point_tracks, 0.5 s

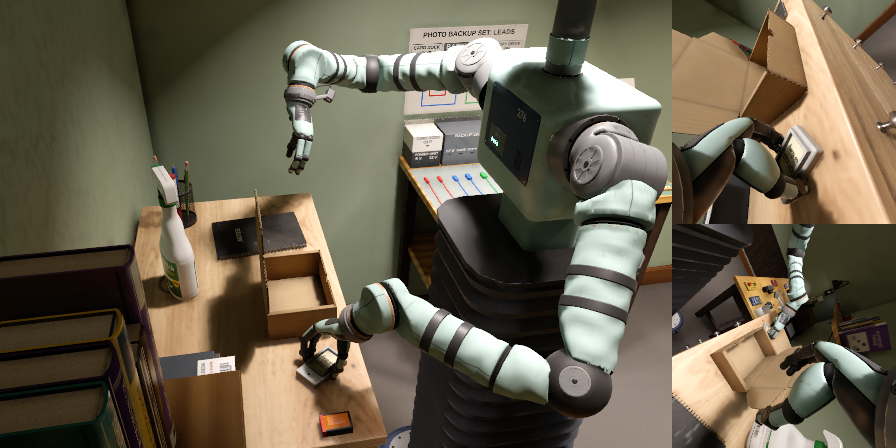R -89 -130 1162, -34 82 46, 25 55 -79, 58, tips 13 4 105, 18 74 106, 3 74 105. L -25 251 1009, -25 92 31, 71 39 -58, 48, tips 13 -9 105, 17 -70 106, 3 -69 106. Base. Camera 773, 1 -84 -54
0: (310.9, 106.6, 1.106)
1: (288.5, 151.3, 1.193)
2: (295.7, 168.8, 1.131)
3: (0.013, 0.004, 0.105)
4: (0.018, 0.074, 0.106)
5: (0.003, 0.074, 0.105)
10: (337.9, 304.8, 0.973)
11: (334.3, 373.6, 0.990)
12: (307.9, 353.4, 1.029)
13: (0.013, -0.009, 0.105)
14: (0.017, -0.070, 0.106)
15: (0.003, -0.069, 0.106)
base: (0.000, 0.000, 0.000)

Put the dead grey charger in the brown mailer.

0: (310.8, 106.8, 1.106)
1: (288.3, 151.4, 1.192)
2: (295.6, 169.0, 1.130)
3: (0.013, 0.004, 0.104)
5: (0.003, 0.075, 0.105)
10: (337.9, 305.4, 0.973)
11: (330.8, 371.5, 0.995)
12: (311.5, 356.7, 1.024)
13: (0.014, -0.034, 0.100)
14: (0.017, -0.056, 0.104)
15: (0.003, -0.058, 0.103)
